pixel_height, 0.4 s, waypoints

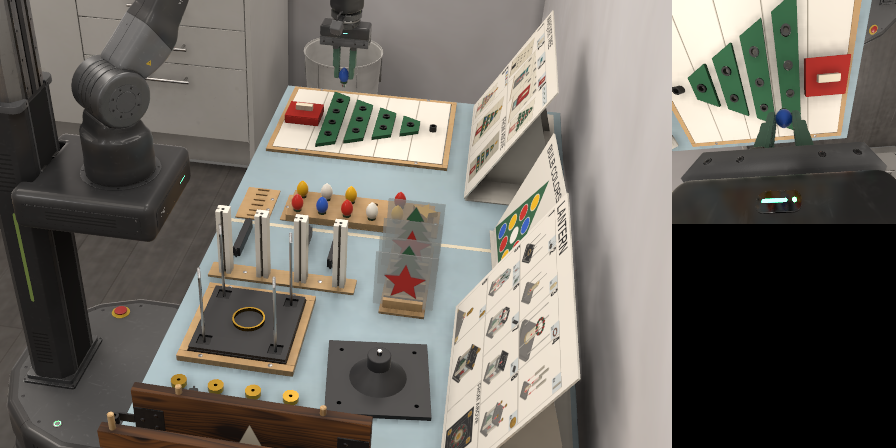R 41 924 1938, -1 100 -1, -98 -1 18, 23. Base. Camera 1041, 1 57 82, 100 -2 0

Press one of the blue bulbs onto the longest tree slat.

R340075084501500500477 B500500500
